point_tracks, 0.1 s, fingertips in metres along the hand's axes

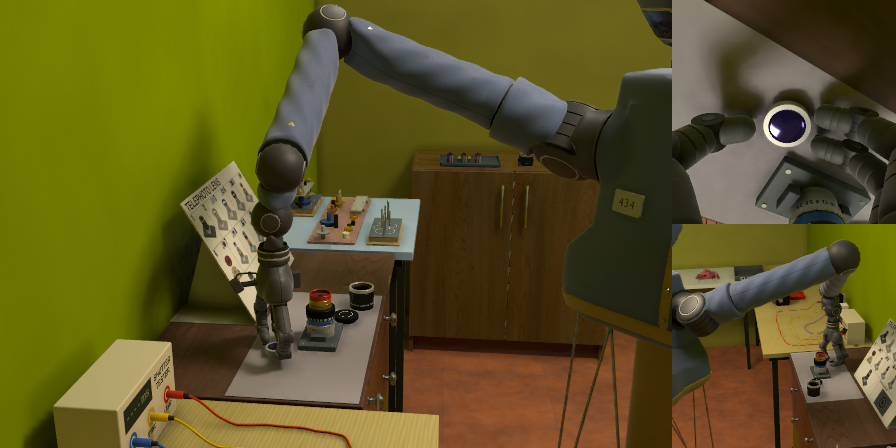R -114 240 1484, 1 96 29, -29 -27 92, 49, tips 0 -36 160, 15 35 162, -15 36 162. Base. Camera 670, -1 -96 -29
0: (273.9, 289.4, 1.449)
1: (280.2, 354.9, 1.452)
2: (272.2, 339.9, 1.515)
3 thumb: (0.000, -0.036, 0.160)
4 index: (0.015, 0.035, 0.162)
5 middle: (-0.015, 0.036, 0.162)
base: (0.000, 0.000, 0.000)

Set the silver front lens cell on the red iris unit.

0: (274.1, 292.7, 1.451)
1: (280.0, 357.6, 1.456)
2: (272.6, 343.5, 1.515)
3 thumb: (0.000, -0.033, 0.159)
4 index: (0.015, 0.032, 0.161)
5 middle: (-0.015, 0.033, 0.161)
